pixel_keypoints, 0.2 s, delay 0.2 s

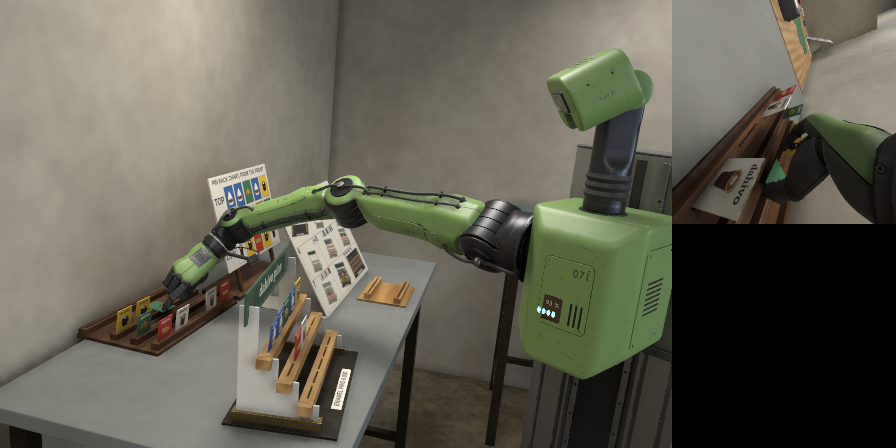R -369 172 1336, -60 71 37, -34 19 -92, 29, tips 20 14 125, 21 82 125, 5 35 76, -9 33 67. Base. Camera 552, 7 -97 -23

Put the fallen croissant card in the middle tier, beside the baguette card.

R364563500342610499331619504t500500500i500500500m500499501r500499499 B500500500
